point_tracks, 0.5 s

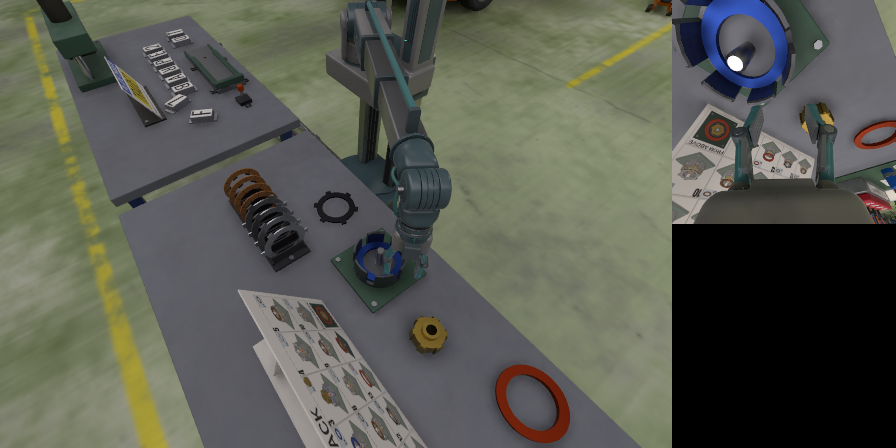R 147 99 688, 0 69 72, 99 12 -11, 54. Base. Camera 735, -2 -59 -81
0: (411.6, 231.3, 0.601)
1: (384.9, 265.5, 0.692)
2: (418.8, 270.1, 0.684)
base: (0.000, 0.000, 0.000)

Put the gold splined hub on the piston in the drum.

0: (448.5, 275.0, 0.583)
1: (416.5, 314.1, 0.655)
2: (452.8, 319.7, 0.646)
